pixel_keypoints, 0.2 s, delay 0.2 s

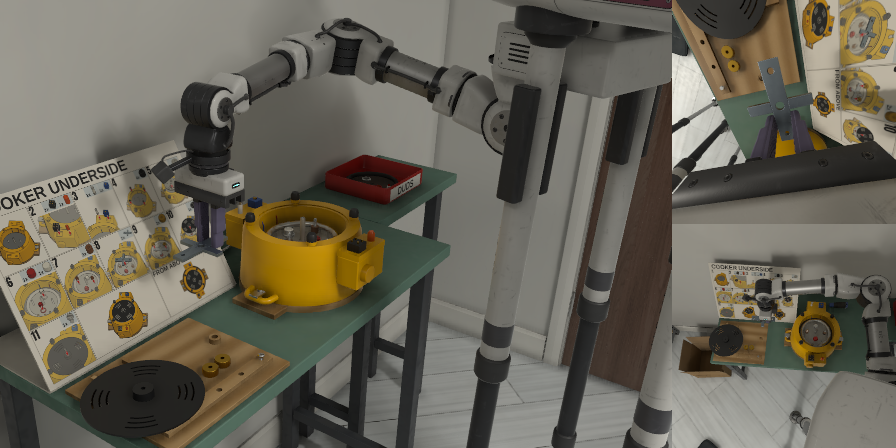R -209 23 1200, -5 92 40, -83 -26 49, 21. Base. Camera 1447, 4 -91 -41

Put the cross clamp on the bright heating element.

R424386569428485571420480563 B500500500
